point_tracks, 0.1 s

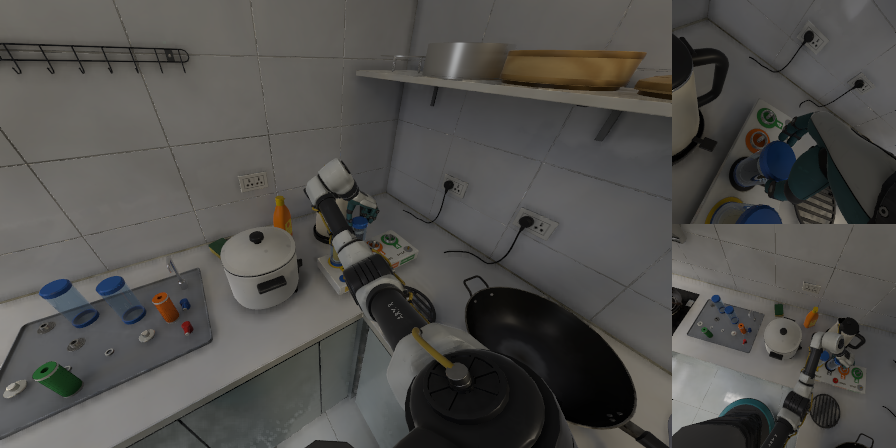R 83 -11 814, -2 81 59, 91 -23 36, 58, tips 15 10 125, 24 83 126, 6 83 125, -10 43 56, -22 42 51. Base. Head -45 34. Camera 1465, 2 -81 -58
0: (362.3, 188.8, 0.743)
1: (349.1, 222.5, 0.800)
2: (368.7, 217.4, 0.827)
3: (0.015, 0.010, 0.125)
4: (0.024, 0.083, 0.126)
5: (0.006, 0.083, 0.125)
6: (-0.010, 0.043, 0.056)
7: (-0.022, 0.042, 0.051)
base: (0.000, 0.000, 0.000)
head: (-0.787, 0.591)

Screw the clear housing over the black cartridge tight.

0: (362.5, 188.9, 0.743)
1: (352.8, 225.2, 0.788)
2: (365.3, 215.2, 0.839)
6: (-0.010, 0.042, 0.060)
7: (-0.021, 0.040, 0.053)
head: (-0.786, 0.592)
